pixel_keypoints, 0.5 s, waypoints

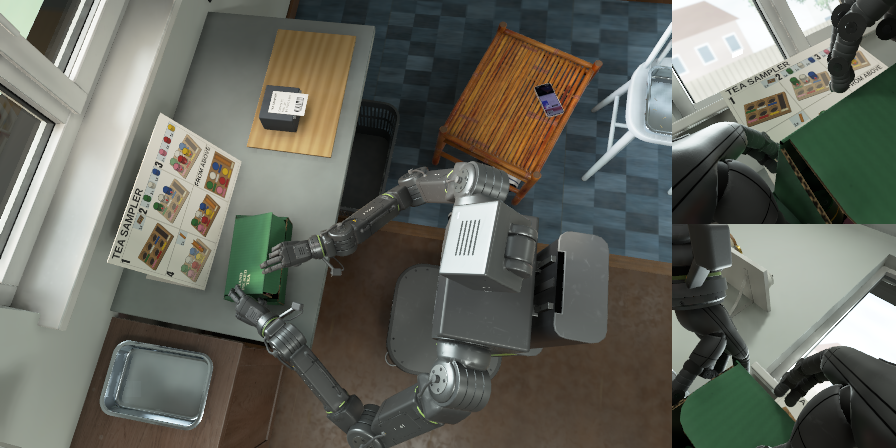R -168 115 1173, -77 35 53, -56 2 -83, 43, tips 13 11 104, 20 66 105, 6 67 105, -8 33 55, -18 33 50. L -233 192 1201, -25 -19 95, 83 46 31, 58, tips 14 -8 102, 20 -78 105, 5 -78 105, -8 -33 56, -18 -33 49. Base. Camera 2095, -10 -29 -95

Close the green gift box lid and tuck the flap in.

R467545524441565520427567527t499503500i500500500m500500500r500500500l500500500 L416631506429617508397595503t495518498i500500500m500500500r500500500l500500500 B500500500
